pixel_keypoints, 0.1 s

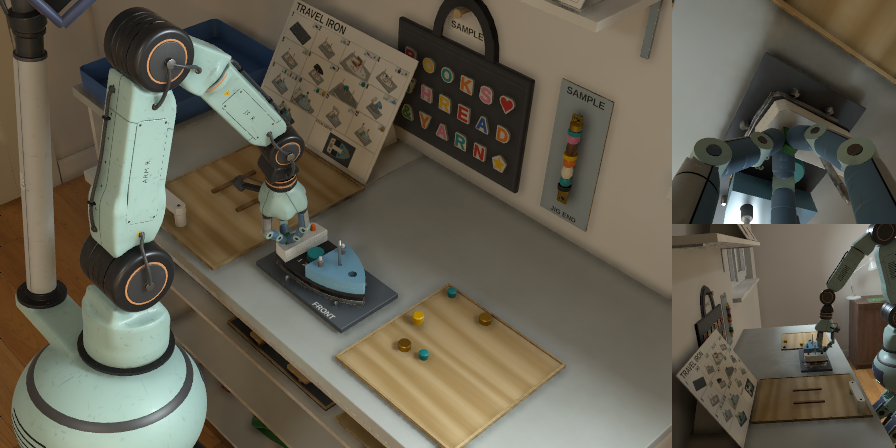R -99 22 1848, 1 67 74, 76 -49 43, 4, tips 0 -8 146, 10 6 146, -9 5 147. Base. Camera 1261, 0 -78 -62

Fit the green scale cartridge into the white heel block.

R446454501445520502453514500t500508495i481493488m519494489
